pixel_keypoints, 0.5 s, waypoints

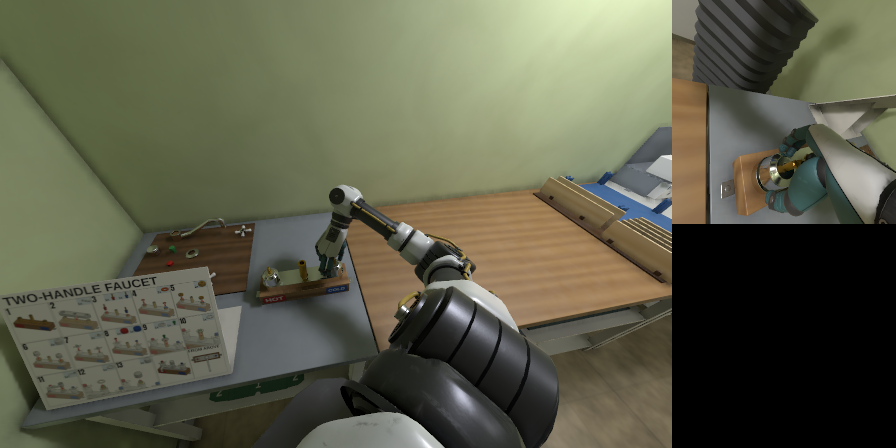R -6 134 729, 0 74 67, -53 57 -63, 57, tips 15 11 125, 24 82 125, 7 83 125, -10 41 64, -22 40 58. Base. Head -48 42. Camera 689, 0 -74 -67

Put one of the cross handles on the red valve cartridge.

R497497429504527443489554430t500500500i500499500m500501500r500499502l500500501 B500500500 E501500
